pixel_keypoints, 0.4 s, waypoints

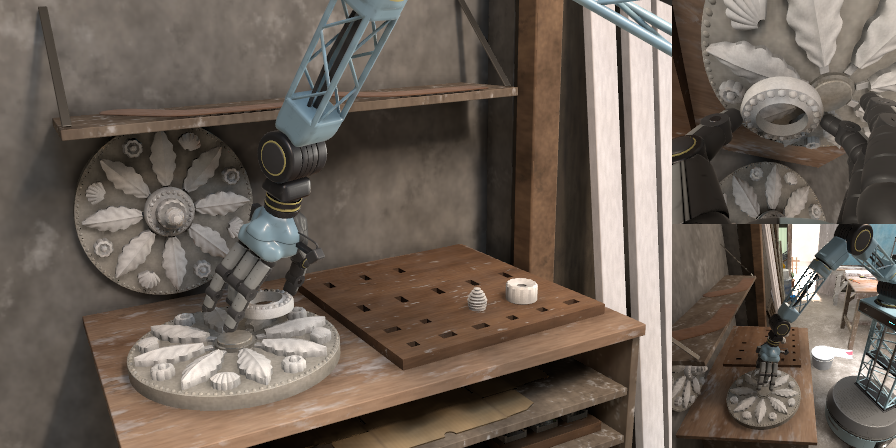R -125 124 1256, -21 85 49, -70 22 -67, 93, tips 0 -62 176, 30 95 177, 0 55 178, -30 95 176. Base. Camera 541, -5 -96 -27

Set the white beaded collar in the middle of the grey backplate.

R408544466419618465374644469t500514500i500500500m500480498r500500500 B500500500
